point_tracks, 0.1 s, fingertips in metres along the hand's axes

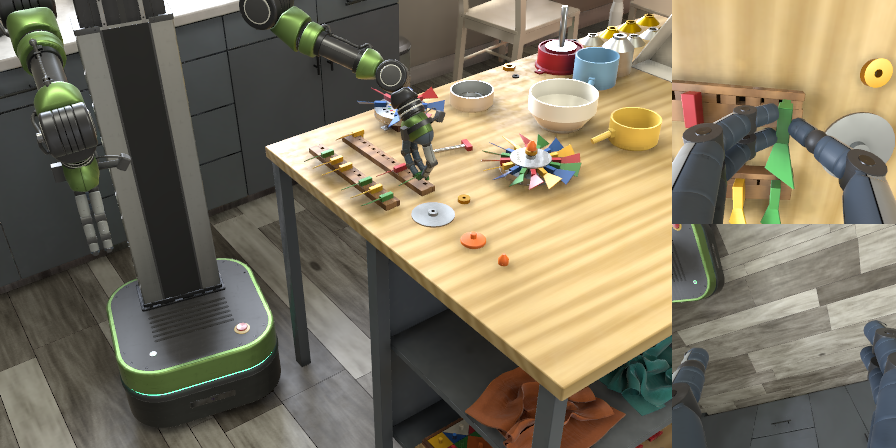R -434 -1 1401, 5 82 57, 35 52 -78, 126, tips 0 -75 146, 12 74 147, -12 74 147. L 206 -129 1855, 16 80 58, 53 42 -73, 7, tips 0 12 145, 12 -12 147, -12 -12 146. Base. Camera 1810, -6 -82 -56
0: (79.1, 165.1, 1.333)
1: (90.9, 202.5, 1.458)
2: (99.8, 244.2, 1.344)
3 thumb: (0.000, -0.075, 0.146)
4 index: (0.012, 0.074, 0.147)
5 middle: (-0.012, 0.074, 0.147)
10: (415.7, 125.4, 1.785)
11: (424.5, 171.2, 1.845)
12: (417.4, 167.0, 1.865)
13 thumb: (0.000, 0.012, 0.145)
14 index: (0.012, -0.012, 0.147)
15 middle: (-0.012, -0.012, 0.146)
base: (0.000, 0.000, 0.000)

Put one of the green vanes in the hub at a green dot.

0: (78.5, 165.0, 1.333)
1: (90.4, 202.4, 1.458)
2: (99.2, 244.0, 1.344)
10: (402.6, 104.3, 1.778)
11: (421.1, 147.9, 1.834)
12: (416.7, 145.5, 1.851)
13 thumb: (0.000, 0.005, 0.142)
14 index: (0.012, -0.005, 0.144)
15 middle: (-0.012, -0.004, 0.143)
